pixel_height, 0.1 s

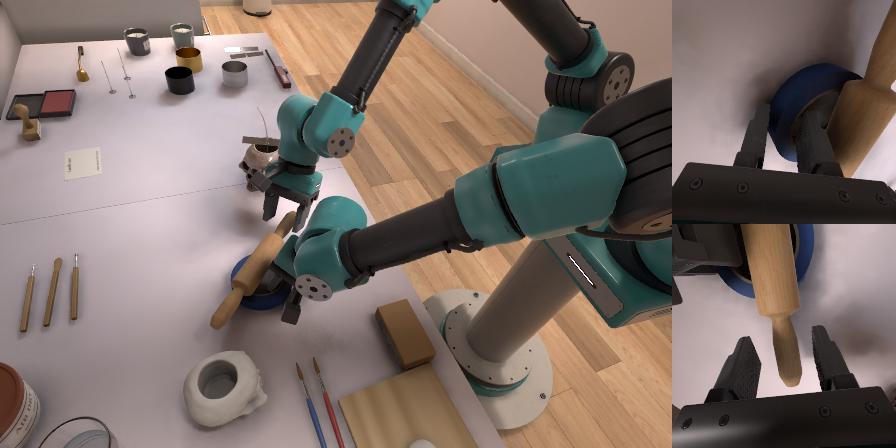R -43 558 508, -16 91 -39, -92 0 39, 52. L -30 602 383, -39 92 5, -84 -38 38, 29. Camera 631, 8 74 67, 99 -10 0

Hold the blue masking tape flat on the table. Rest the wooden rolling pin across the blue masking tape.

R288196115500500500512 L285285030501500499503
